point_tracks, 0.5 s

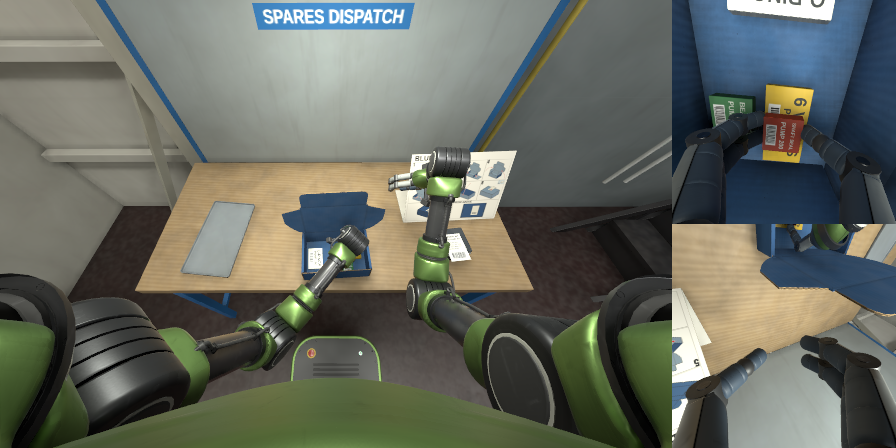R 210 -126 762, -53 7 84, -85 -6 -53, 37, tips 0 -28 145, 12 26 146, -12 26 146. L 49 111 915, 0 53 85, -6 -85 53, 36, tips 0 25 145, 12 -28 146, -12 -28 146. Base. Head 0 58. Camera 1668, 0 -53 -85
0: (427.9, 177.4, 0.661)
1: (402.6, 187.1, 0.777)
2: (390.9, 184.6, 0.747)
3: (0.000, -0.028, 0.145)
4: (0.012, 0.026, 0.146)
5: (-0.012, 0.026, 0.146)
10: (348.5, 236.1, 0.813)
11: (346.4, 244.1, 0.930)
12: (347.6, 256.6, 0.900)
13: (0.000, 0.025, 0.145)
14: (0.012, -0.028, 0.146)
15: (-0.012, -0.028, 0.146)
base: (0.000, 0.000, 0.000)
head: (0.001, 1.011)

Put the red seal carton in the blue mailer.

0: (436.3, 196.2, 0.688)
1: (405.7, 202.0, 0.794)
2: (400.9, 209.4, 0.768)
3: (0.000, -0.019, 0.144)
4: (0.012, 0.020, 0.145)
5: (-0.012, 0.020, 0.146)
10: (348.9, 234.3, 0.799)
11: (346.6, 242.0, 0.917)
12: (348.0, 256.1, 0.884)
13: (0.000, 0.029, 0.145)
14: (0.012, -0.032, 0.147)
15: (-0.012, -0.032, 0.147)
